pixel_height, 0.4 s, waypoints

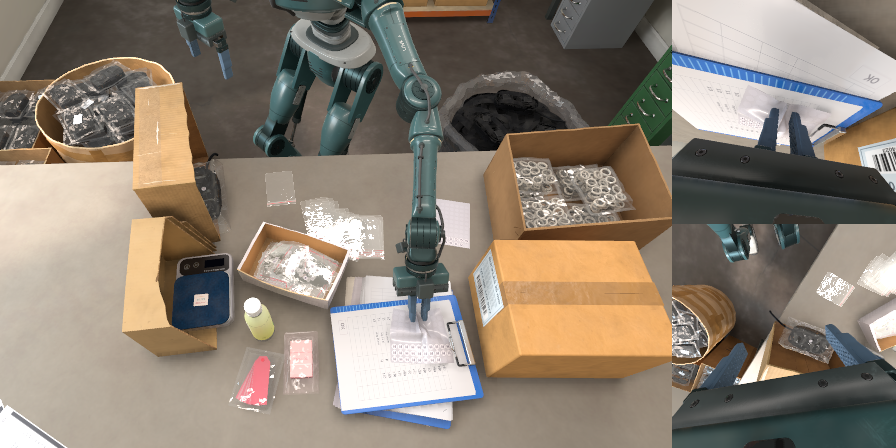R -287 611 831, 0 100 0, 74 0 -67, 110. L 195 885 312, 5 85 -52, 99 1 11, 16. Camera 928, 1 85 53, 100 -1 0

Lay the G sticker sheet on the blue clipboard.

L418314043500500500516
